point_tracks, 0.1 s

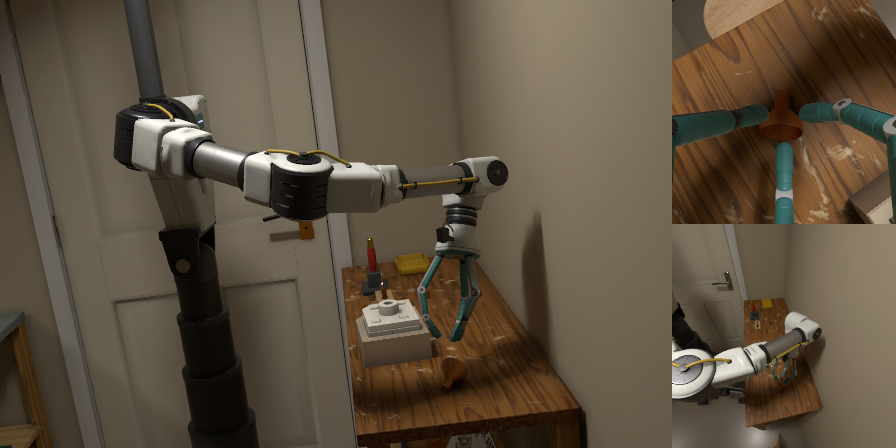R 209 203 1365, -13 98 -18, -50 9 86, 30, tips 0 -21 199, 19 11 199, -19 11 200. Base. Camera 633, -12 -96 -23
0: (455.1, 268.7, 1.387)
1: (457.5, 333.4, 1.344)
2: (440.2, 332.5, 1.387)
3: (0.000, -0.021, 0.199)
4: (0.019, 0.011, 0.199)
5: (-0.019, 0.011, 0.200)
base: (0.000, 0.000, 0.000)

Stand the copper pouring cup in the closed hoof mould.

0: (456.3, 273.3, 1.387)
1: (457.8, 338.2, 1.345)
2: (441.7, 337.1, 1.386)
3: (0.000, -0.019, 0.199)
4: (0.017, 0.010, 0.199)
5: (-0.017, 0.010, 0.200)
